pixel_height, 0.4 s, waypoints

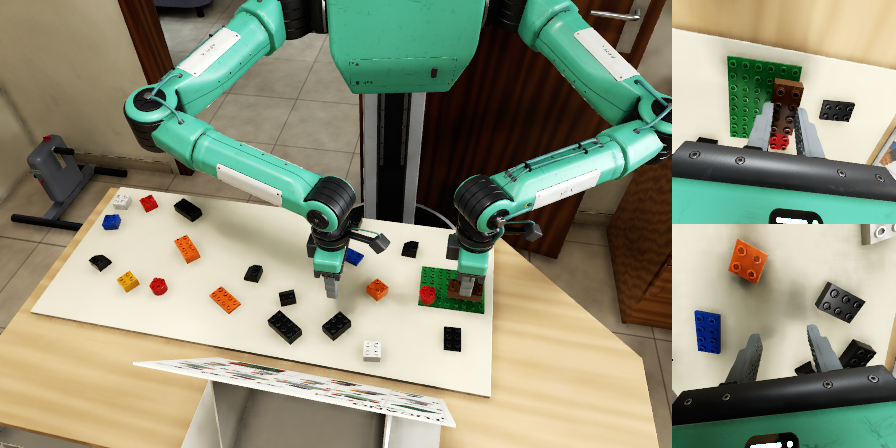R -40 810 603, 0 100 -1, -21 -1 -98, 52. L 208 799 579, 1 100 -2, -23 -1 -97, 25. Base. Camera 877, -4 73 68, 100 5 0

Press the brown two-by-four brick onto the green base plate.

R276278063500501500500 L453274063500496500475 B500500500
